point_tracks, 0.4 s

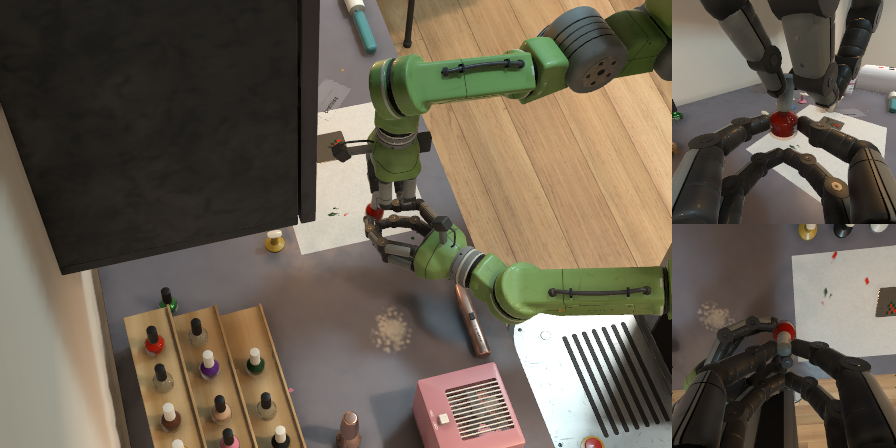R 81 -46 1702, -2 54 84, -20 -83 53, 8, tips 18 -11 146, 18 13 146, -18 6 145, -18 -4 145. L 69 -5 1749, -78 -42 45, 61 -66 44, 22, tips 18 18 146, 18 -20 146, -18 -5 145, -18 5 145. Camera 2319, 3 -54 -84
0: (393.6, 145.2, 1.601)
1: (390.4, 200.1, 1.695)
2: (386.1, 185.0, 1.710)
3: (0.018, -0.011, 0.146)
4: (0.018, 0.013, 0.146)
5: (-0.018, 0.006, 0.145)
6: (-0.018, -0.004, 0.145)
10: (442.6, 253.4, 1.695)
11: (386.9, 211.1, 1.758)
12: (371.0, 228.6, 1.740)
13: (0.018, 0.018, 0.146)
14: (0.018, -0.020, 0.146)
15: (-0.018, -0.005, 0.145)
16: (-0.018, 0.005, 0.145)

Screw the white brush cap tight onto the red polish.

0: (393.6, 145.9, 1.601)
1: (389.4, 198.7, 1.696)
2: (387.4, 187.7, 1.707)
3: (0.019, 0.007, 0.137)
4: (0.018, -0.014, 0.130)
5: (-0.018, -0.020, 0.130)
6: (-0.018, 0.022, 0.129)
10: (442.5, 253.4, 1.695)
11: (384.0, 214.3, 1.755)
12: (373.7, 225.7, 1.743)
13: (0.018, -0.001, 0.137)
14: (0.020, 0.009, 0.132)
15: (-0.018, 0.021, 0.129)
16: (-0.018, -0.021, 0.129)
